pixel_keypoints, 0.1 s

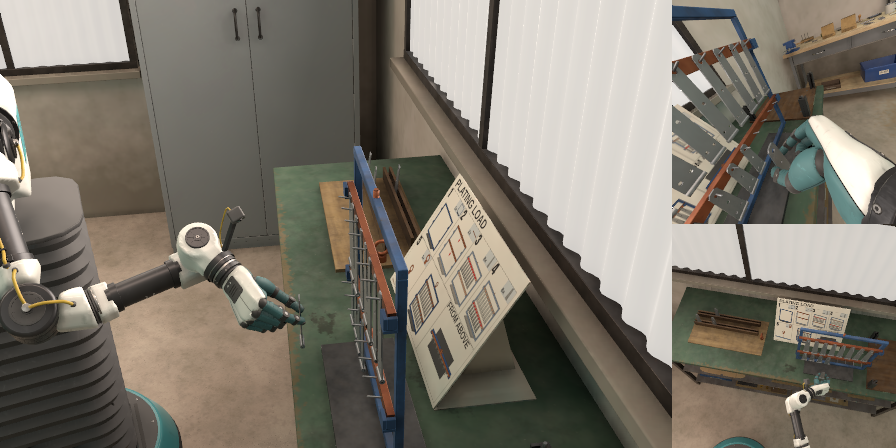R -69 161 1207, 85 42 32, 10 47 -87, 10, tips 15 27 125, 15 62 126, 7 43 68, -10 41 60, -21 41 54. Base. Camera 1681, -3 -87 -49

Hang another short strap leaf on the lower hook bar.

R422624480481658478482669485t500505499i501495498m500500500r500500500l500500500 B500500500
